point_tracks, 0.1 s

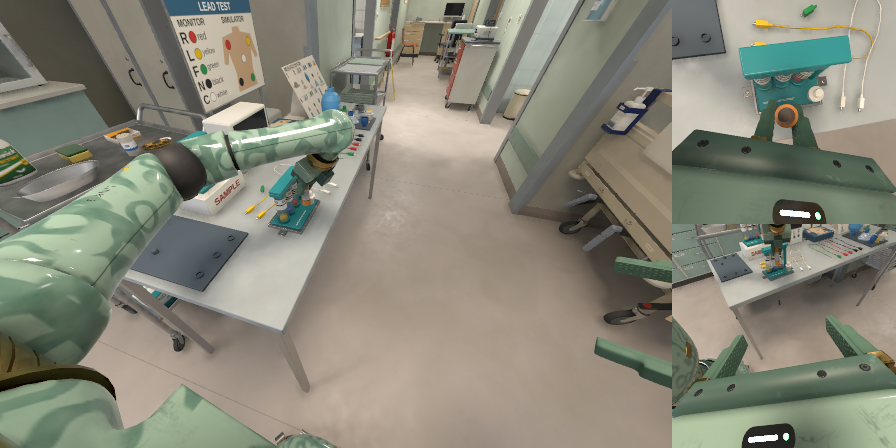R 318 90 249, -61 -14 78, 66 -63 40, 110. L -88 -99 616, -41 41 82, 61 -54 57, 22. Base. Camera 495, 0 -71 -70
0: (899.7, 377.7, 0.155)
1: (611.5, 354.7, 0.223)
2: (629.4, 263.1, 0.275)
10: (318.2, 159.1, 0.518)
11: (308.4, 183.7, 0.628)
12: (297.7, 190.5, 0.604)
base: (0.000, 0.000, 0.000)

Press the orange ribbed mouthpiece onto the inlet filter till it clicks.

0: (900.0, 378.1, 0.155)
1: (611.6, 355.0, 0.223)
2: (629.5, 263.2, 0.275)
10: (327.7, 150.3, 0.549)
11: (314.4, 176.2, 0.654)
12: (309.7, 179.3, 0.642)
